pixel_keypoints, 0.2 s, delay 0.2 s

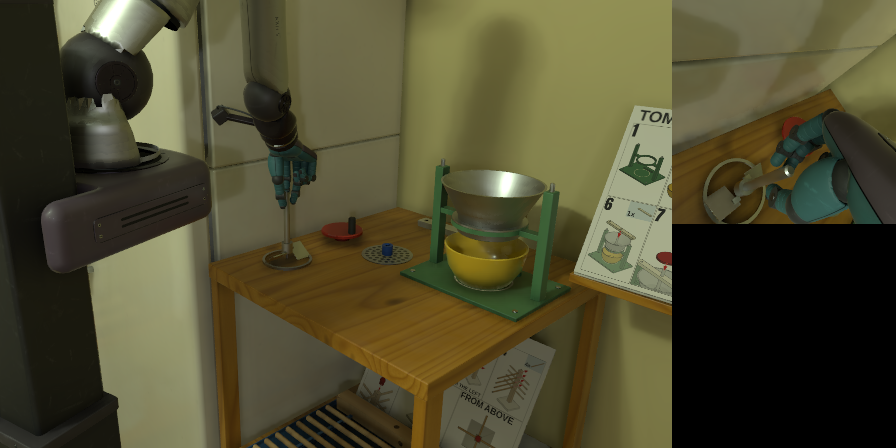R -95 -48 1195, -1 94 33, 29 -31 90, 17, tips 15 31 124, 23 62 125, 6 62 125, -10 40 66, -21 39 59. Base. Camera 483, 1 -94 -33

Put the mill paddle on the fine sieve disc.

R448368500447463504452458496t500505500i500492500m500493500r500500500l500500500 B500500500
